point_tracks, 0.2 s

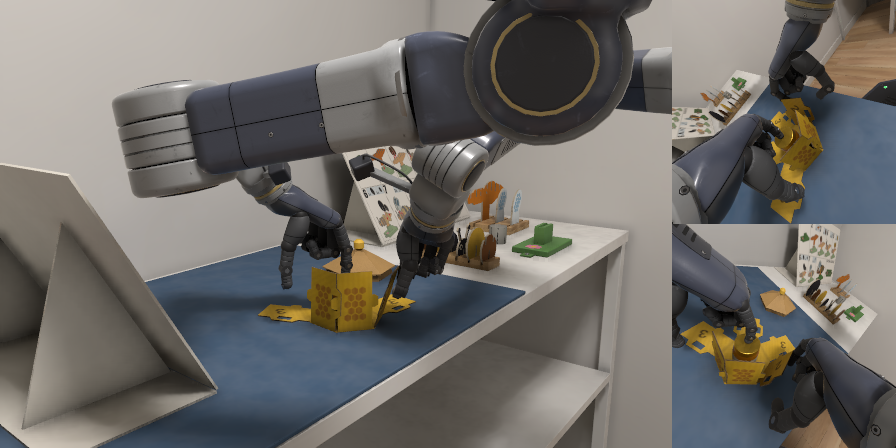R 88 94 887, -24 94 24, 17 -20 96, 35, tips 15 12 111, 15 81 112, 6 44 74, -10 41 66, -22 39 60. L -27 74 912, 2 98 22, -89 11 -44, 53, tips 15 0 125, 15 -93 126, 7 -44 74, -10 -40 66, -21 -39 59. Base. Camera 340, 0 -98 -21
0: (419.9, 209.0, 0.858)
1: (395.6, 295.4, 0.861)
2: (398.5, 283.6, 0.914)
3: (0.015, 0.012, 0.111)
4: (0.015, 0.081, 0.112)
5: (0.006, 0.044, 0.074)
6: (-0.010, 0.041, 0.066)
7: (-0.022, 0.039, 0.060)
10: (314.0, 192.5, 0.885)
11: (293.0, 277.7, 0.896)
12: (338.6, 270.1, 0.928)
13: (0.015, 0.000, 0.125)
14: (0.015, -0.093, 0.126)
15: (0.007, -0.044, 0.074)
16: (-0.010, -0.040, 0.066)
17: (-0.021, -0.039, 0.059)
base: (0.000, 0.000, 0.000)

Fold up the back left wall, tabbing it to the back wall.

0: (405.7, 203.8, 0.857)
1: (381.4, 290.3, 0.859)
2: (385.0, 278.7, 0.912)
3: (0.015, 0.013, 0.110)
4: (0.015, 0.080, 0.111)
5: (0.006, 0.043, 0.074)
7: (-0.021, 0.039, 0.060)
10: (314.4, 195.5, 0.886)
11: (292.7, 280.3, 0.896)
12: (337.0, 273.7, 0.927)
14: (0.016, -0.090, 0.126)
